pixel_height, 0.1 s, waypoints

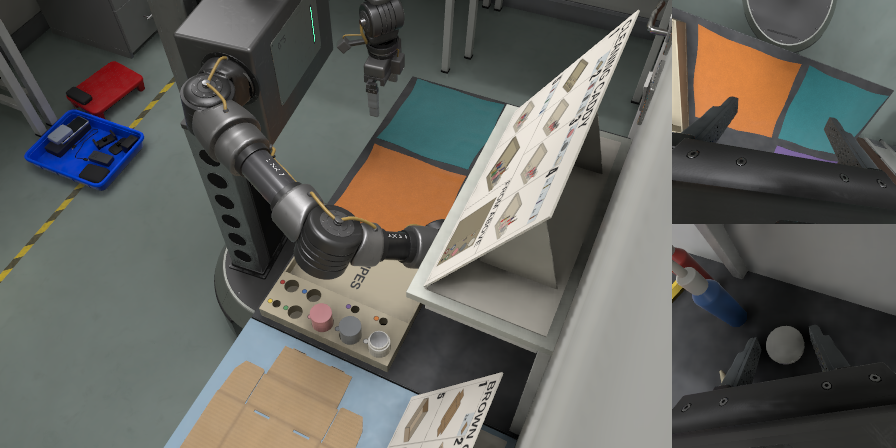R 314 1237 750, 70 71 9, 13 0 -99, 63. L 27 1039 1145, 0 100 0, 39 0 92, 110. Base. Camera 1253, -6 80 60, 100 8 0

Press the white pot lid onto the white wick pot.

R528283016500500500462 L383092215
